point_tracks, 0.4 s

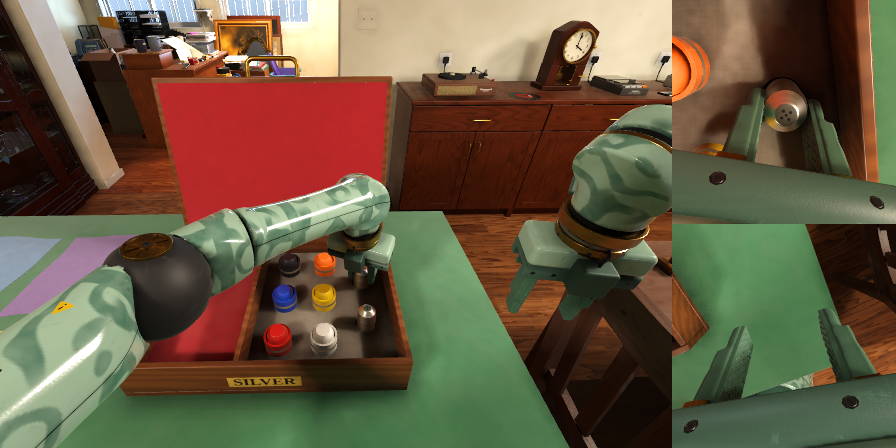R 263 104 407, 2 75 66, 98 10 -15, 54. L 51 101 635, 8 65 76, 93 24 -30, 30. Base. Head 0 35. Camera 507, 0 -81 -58
0: (587.5, 236.8, 0.328)
1: (509.5, 300.1, 0.413)
2: (571.8, 308.0, 0.402)
10: (359.6, 236.2, 0.544)
11: (372.6, 277.0, 0.627)
12: (348.9, 269.9, 0.642)
base: (0.000, 0.000, 0.000)
head: (0.000, 0.619)

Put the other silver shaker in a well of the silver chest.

10: (359.5, 236.6, 0.544)
11: (375.4, 278.2, 0.626)
12: (346.0, 269.4, 0.644)
